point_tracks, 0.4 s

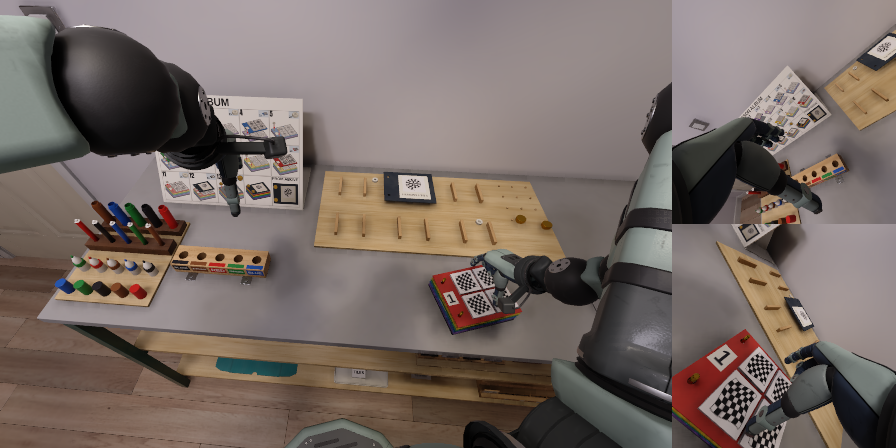R 317 121 639, -1 62 79, -22 -77 60, 58, tips 13 -10 103, 13 85 104, 5 37 62, -8 34 55. L -149 -58 440, 0 63 77, 21 76 -62, 81, tips 13 10 103, 18 -89 104, 3 -89 105, -11 -90 102. Base. Camera 1457, 0 -63 -77
0: (509.7, 248.9, 0.545)
1: (493.5, 296.5, 0.616)
2: (474.4, 264.2, 0.663)
3: (0.013, -0.010, 0.103)
4: (0.013, 0.085, 0.104)
5: (0.005, 0.037, 0.062)
6: (-0.008, 0.034, 0.055)
10: (207.2, 107.9, 0.348)
11: (234.0, 208.7, 0.409)
12: (234.1, 162.4, 0.472)
13: (0.013, 0.010, 0.103)
14: (0.018, -0.089, 0.104)
15: (0.003, -0.089, 0.105)
16: (-0.011, -0.090, 0.102)
base: (0.000, 0.000, 0.000)

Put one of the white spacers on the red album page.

0: (507.2, 226.2, 0.595)
1: (488.6, 267.5, 0.674)
2: (478.0, 248.0, 0.706)
3: (0.012, 0.003, 0.098)
4: (0.013, 0.065, 0.092)
5: (0.005, 0.037, 0.063)
6: (-0.008, 0.034, 0.056)
